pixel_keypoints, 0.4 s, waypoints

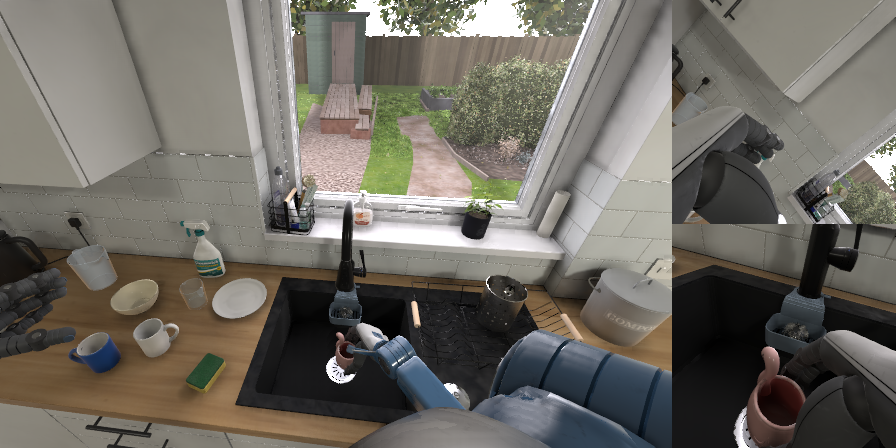R 46 450 977, -42 74 53, 9 -55 83, 73, tips 21 18 177, 34 114 178, 9 110 178, -14 61 80, -31 59 72. L -484 139 493, 72 -30 63, 69 43 -58, 136, tips 21 15 175, 30 -148 177, 6 -149 178, -18 -150 173, -40 -147 146. Camera 1044, 0 -83 -55

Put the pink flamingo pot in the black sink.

R523681514507725517507693504t501516499i499491499m500492498r500500500l501500500 L125678500226663500215582500
